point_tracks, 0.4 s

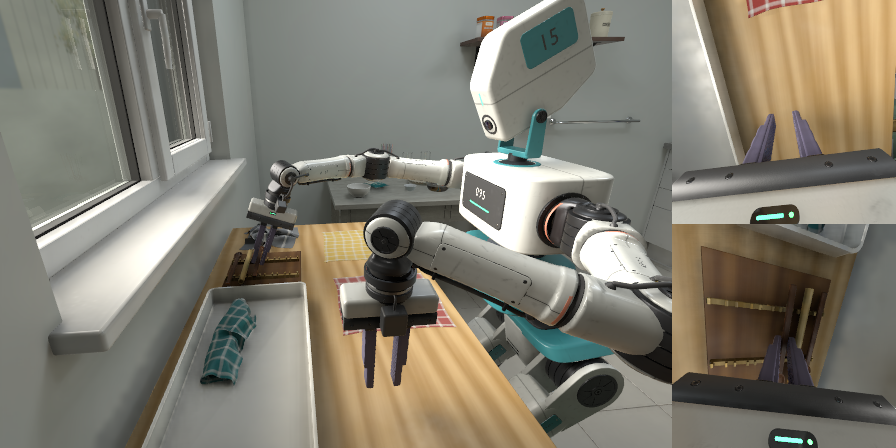R -221 100 1022, -33 90 29, -94 -28 -21, 12. L 73 238 563, 0 90 44, 100 -5 8, 31. Base. Camera 485, -1 -94 -34
0: (269.3, 220.1, 0.987)
1: (263.2, 259.3, 1.026)
2: (252.2, 256.5, 1.019)
10: (385.8, 314.6, 0.510)
11: (397.3, 373.4, 0.565)
12: (365.4, 376.0, 0.561)
base: (0.000, 0.000, 0.000)

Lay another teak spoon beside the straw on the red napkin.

0: (271.4, 211.5, 0.979)
1: (265.1, 251.4, 1.017)
2: (254.9, 248.8, 1.011)
10: (385.9, 314.6, 0.510)
11: (397.4, 373.3, 0.565)
12: (365.4, 376.0, 0.561)
